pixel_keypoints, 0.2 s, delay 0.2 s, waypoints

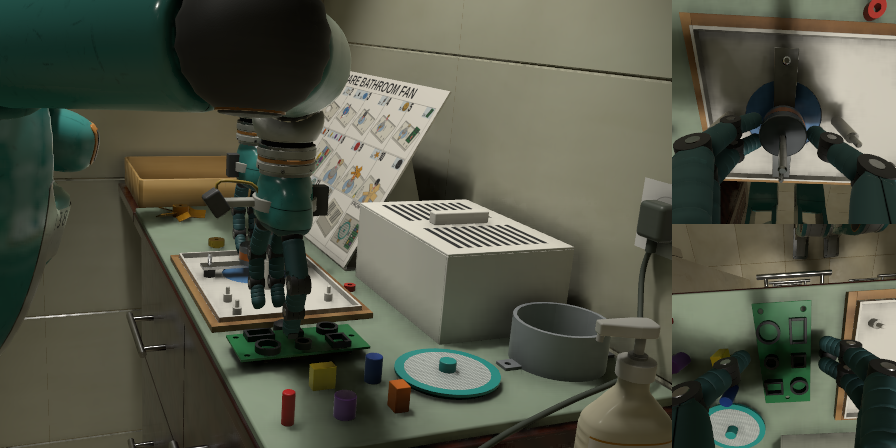R -60 89 821, -6 97 25, -35 -26 90, 67, tips 0 -42 145, 12 42 147, -12 42 147. L -113 33 1071, -6 97 25, 35 26 -90, 43, tips 0 31 145, 12 -29 147, -12 -28 147. Base. Camera 362, 6 -97 -25

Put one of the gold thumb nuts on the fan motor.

R442463498450651494425604502t500496500i500503500m500503500 L423352488426492485413472492t500504500i500496500m500495500 B499500500
